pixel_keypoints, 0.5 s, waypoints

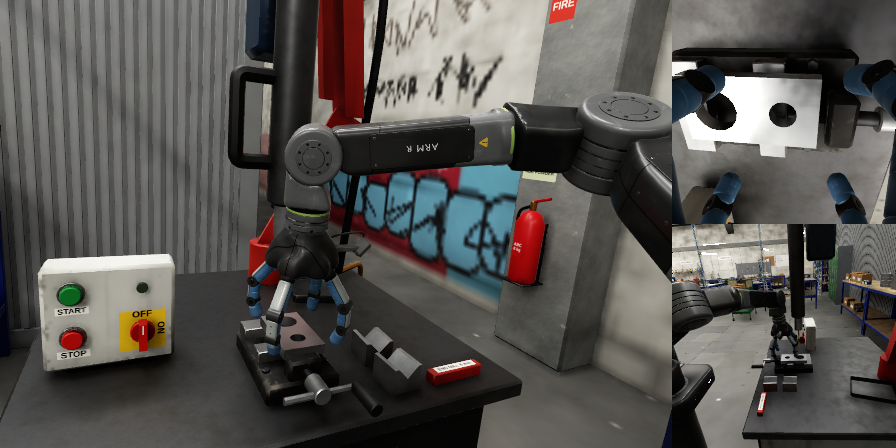R -60 145 615, -13 94 32, -34 26 -90, 112, tips 0 -64 146, 64 0 146, 0 64 146, -64 0 146. Camera 1157, 8 -98 -19

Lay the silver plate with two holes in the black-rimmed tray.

R473535514480616515444680510t500500500i500500500m500500500r501500500
